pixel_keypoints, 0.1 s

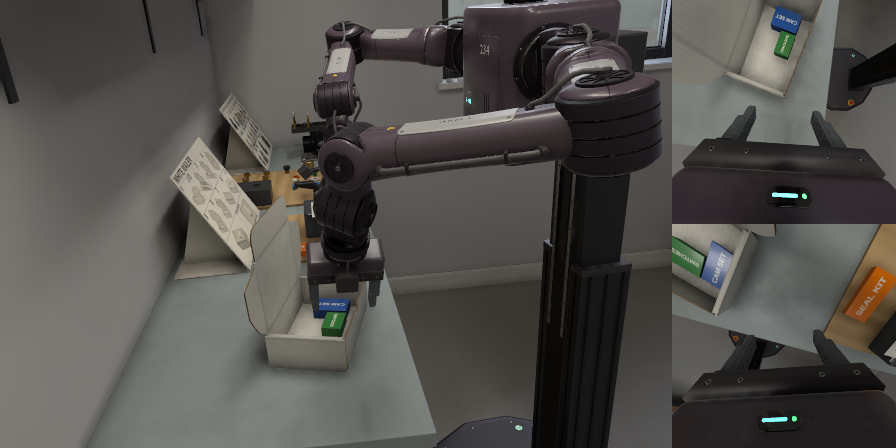R 25 4 1245, 8 92 38, -44 -31 84, 83. L 13 121 878, 0 69 72, 100 -6 6, 80. Base. Camera 1476, -8 -92 -38

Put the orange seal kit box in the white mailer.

R494419533505503531491481533 L508537500538608500476615500 B500500500
